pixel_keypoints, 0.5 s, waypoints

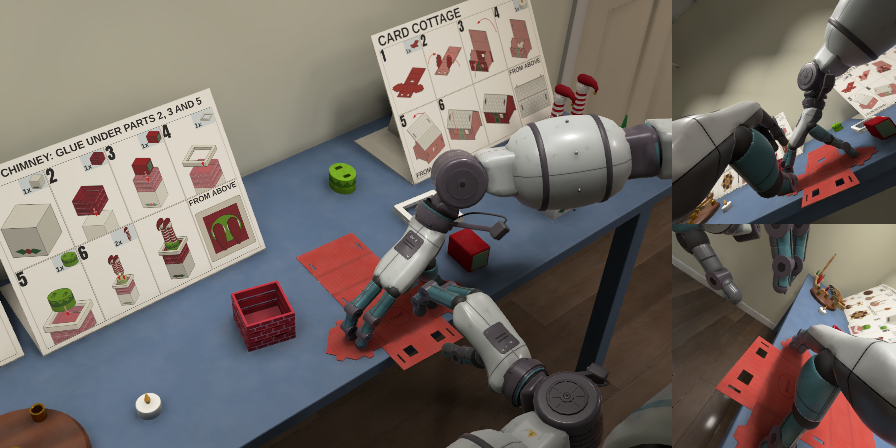R 107 153 1391, -2 76 65, -80 38 -47, 119, tips 21 -29 142, 30 148 142, 6 150 142. L 154 151 1235, -46 13 88, 42 90 8, 52, tips 22 -22 153, 30 -94 155, 6 -94 154. Base. Camera 1021, 0 -77 -64

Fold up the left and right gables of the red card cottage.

R570562503596616502532669502t501492496i500499500m501497501 L684653507635676508618607501t500501500i500500500m500500500 B500500500
